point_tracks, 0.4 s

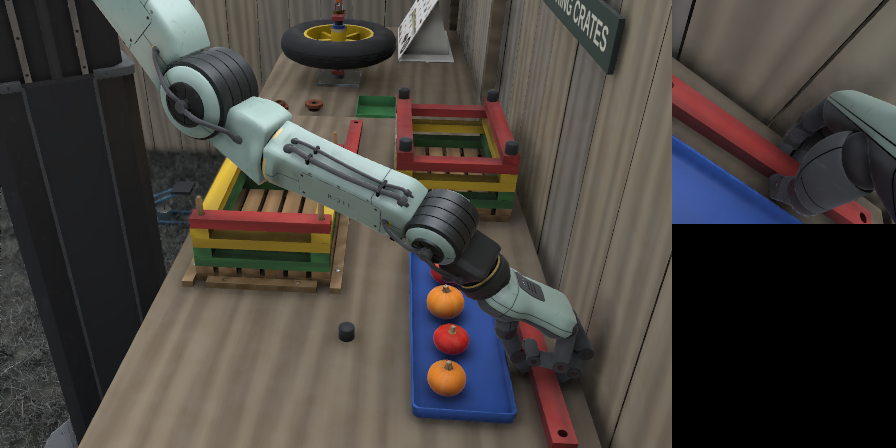R 260 189 880, 5 86 51, 100 -1 -8, 25, tips 22 52 147, 28 96 151, 5 97 150, -14 48 80. Base. Camera 1483, 0 -86 -52
0: (535.9, 291.1, 0.819)
1: (509.9, 362.2, 0.882)
2: (543.6, 362.4, 0.879)
3: (0.022, 0.052, 0.147)
4: (0.028, 0.096, 0.151)
5: (0.005, 0.097, 0.150)
6: (-0.014, 0.048, 0.080)
base: (0.000, 0.000, 0.000)

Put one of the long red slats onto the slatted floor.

0: (533.2, 273.7, 0.809)
1: (512.5, 346.8, 0.872)
2: (535.1, 346.9, 0.870)
3: (0.025, 0.067, 0.141)
4: (0.027, 0.080, 0.149)
5: (0.005, 0.093, 0.150)
